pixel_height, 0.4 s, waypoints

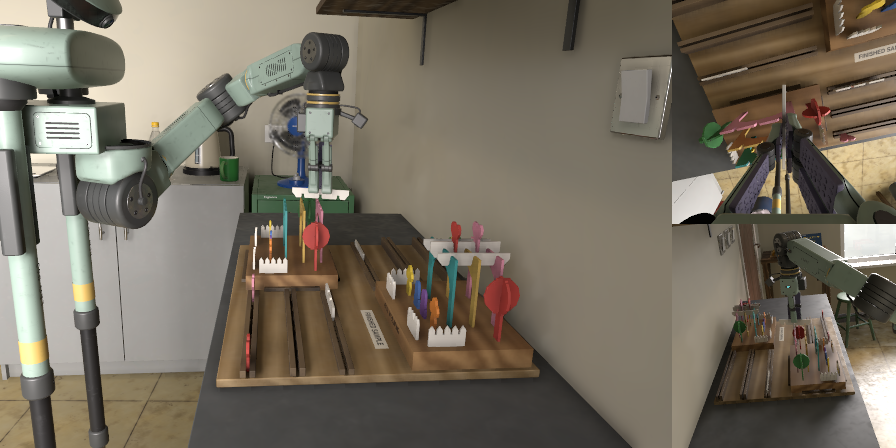R -23 192 1052, 0 100 0, -13 0 -99, 3. Base. Camera 386, 1 25 97, 100 -3 0

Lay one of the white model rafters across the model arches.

R304189182500473500497 B500500500
